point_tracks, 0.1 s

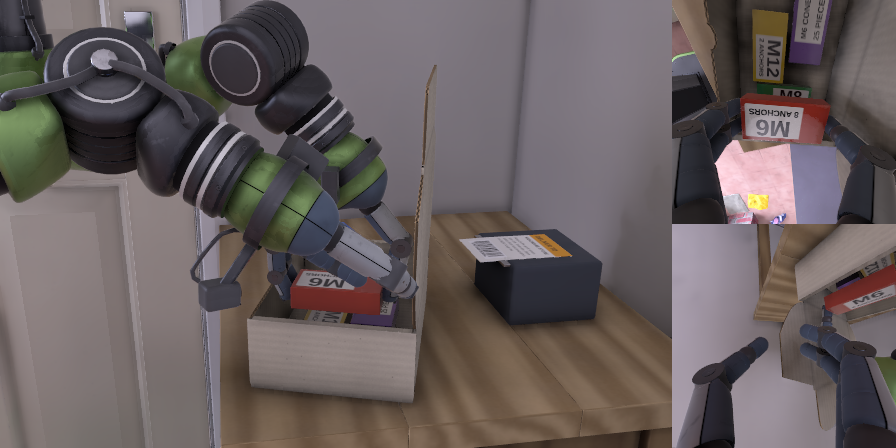R 33 38 543, 64 44 63, -58 -27 77, 34, tips 0 -26 146, 12 25 147, -12 25 147. L 3 59 680, 1 91 40, 98 6 -17, 83, tips 0 50 145, 12 -50 146, -12 -49 146. Base. Camera 377, 0 -95 -33
0: (270.9, 200.8, 0.467)
1: (399.8, 282.6, 0.522)
2: (356.6, 260.0, 0.564)
3: (0.000, -0.026, 0.146)
4: (0.012, 0.025, 0.147)
5: (-0.012, 0.025, 0.147)
10: (336.3, 167.8, 0.632)
11: (389.7, 287.1, 0.672)
12: (287.2, 279.2, 0.689)
13: (0.000, 0.050, 0.145)
14: (0.012, -0.050, 0.146)
15: (-0.012, -0.049, 0.146)
base: (0.000, 0.000, 0.000)

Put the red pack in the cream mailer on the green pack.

0: (271.0, 200.7, 0.468)
1: (399.7, 282.5, 0.522)
2: (356.6, 260.0, 0.564)
3: (0.000, -0.027, 0.146)
4: (0.012, 0.025, 0.146)
5: (-0.012, 0.024, 0.146)
10: (335.9, 207.6, 0.645)
11: (380.9, 321.6, 0.686)
12: (294.9, 314.4, 0.701)
13: (0.000, 0.039, 0.145)
14: (0.012, -0.040, 0.146)
15: (-0.012, -0.040, 0.146)
